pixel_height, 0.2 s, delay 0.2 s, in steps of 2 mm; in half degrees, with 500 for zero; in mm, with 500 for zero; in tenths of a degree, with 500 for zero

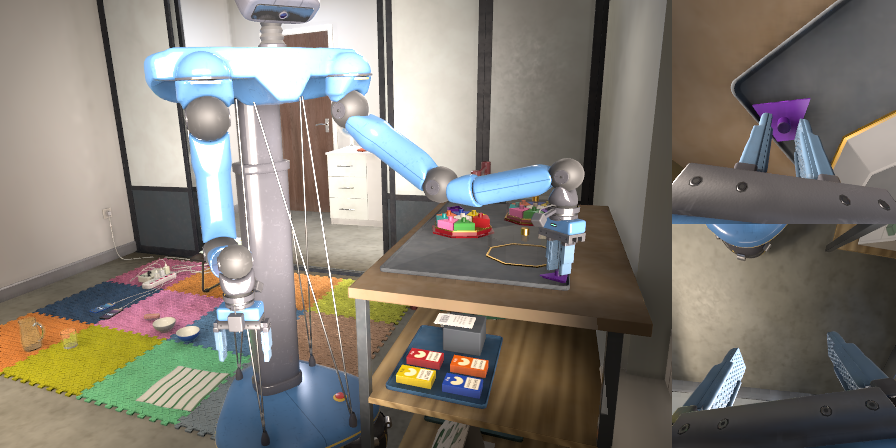R -235 550 1001, 0 100 0, 99 0 -10, 94. L 515 414 1107, -1 100 1, -35 -1 94, 28. Base. Camera 1268, -1 25 97, 100 5 0

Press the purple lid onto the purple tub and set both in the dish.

R244353359 L557270422500500500472 B500500500
